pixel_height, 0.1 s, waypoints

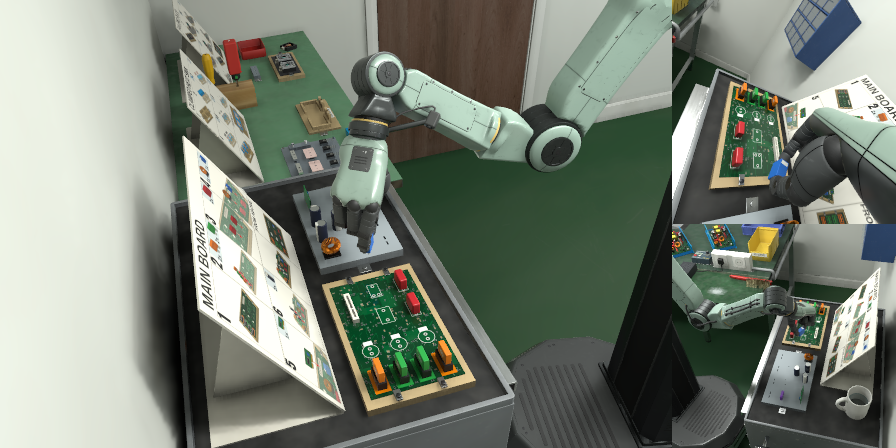R 3 620 761, -7 100 1, -28 -1 -96, 12, tips 19 34 149, 21 76 150, 9 54 75, -14 52 68. Camera 710, -5 61 79, 100 8 0

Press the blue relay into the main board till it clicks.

R368243083499482500488t502522493i503479493m500500501r500499500
